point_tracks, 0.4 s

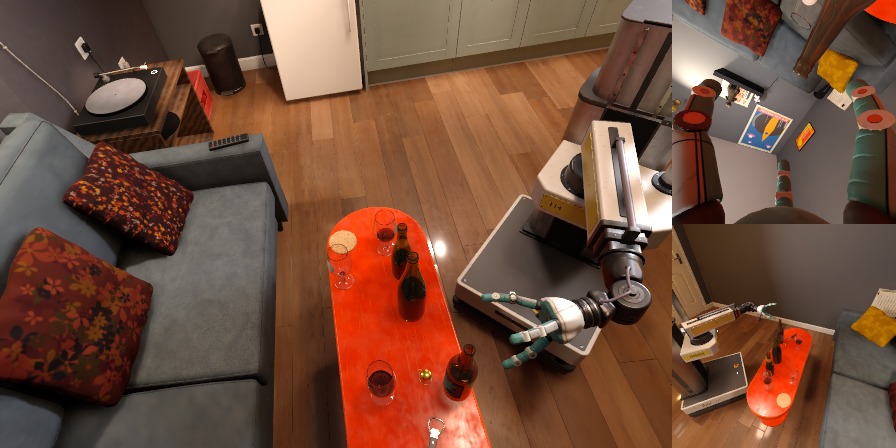R 344 223 813, -96 27 8, 16 76 -63, 142, tips 0 -82 147, 71 41 147, -71 41 147. Camera 1150, -13 -62 -77
0: (561.6, 317.3, 0.804)
1: (486.8, 297.5, 0.865)
2: (521.0, 371.4, 0.762)
3: (0.000, -0.082, 0.147)
4: (0.071, 0.041, 0.147)
5: (-0.071, 0.041, 0.147)

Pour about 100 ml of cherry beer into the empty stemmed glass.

0: (554.3, 326.9, 0.842)
1: (483.1, 307.2, 0.903)
2: (515.2, 378.9, 0.800)
